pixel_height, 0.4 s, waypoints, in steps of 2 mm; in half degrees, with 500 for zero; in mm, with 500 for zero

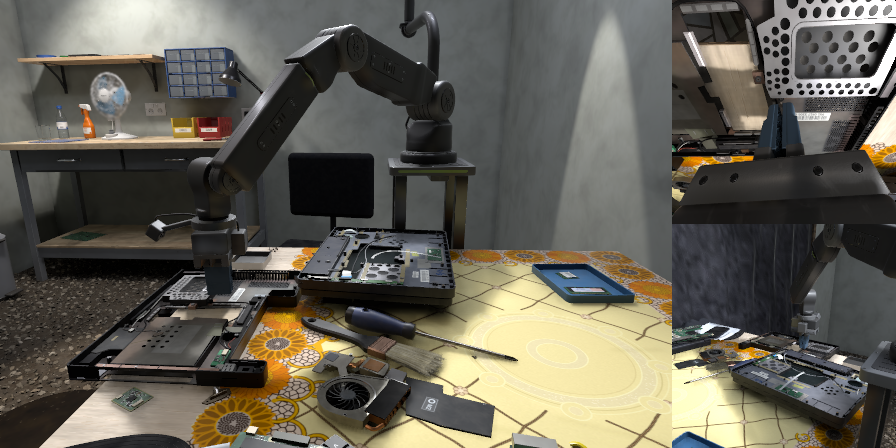R -198 278 665, 0 100 0, -8 0 100, 3. Camera 1032, 0 25 97, 100 2 0

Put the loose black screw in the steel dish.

R232256388500500500501
